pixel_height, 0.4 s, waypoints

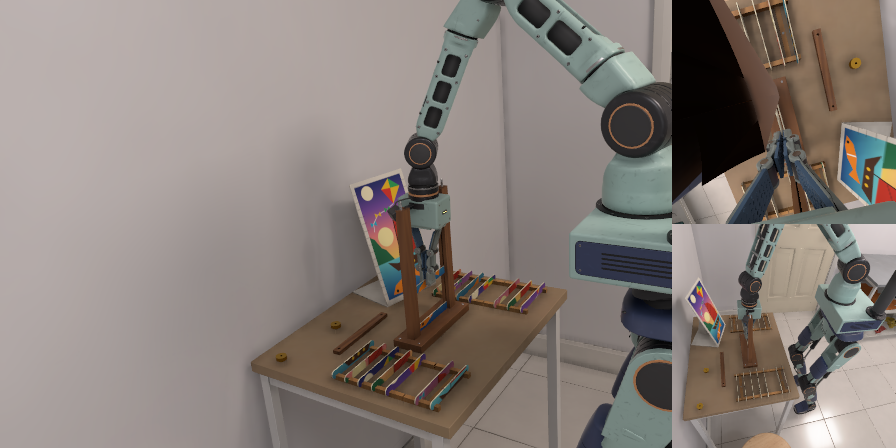R 132 571 1282, -3 100 1, -79 -3 61, 2. Base. Camera 703, -4 32 95, 99 12 0

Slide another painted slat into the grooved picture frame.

R428303062501500501510 B500500500
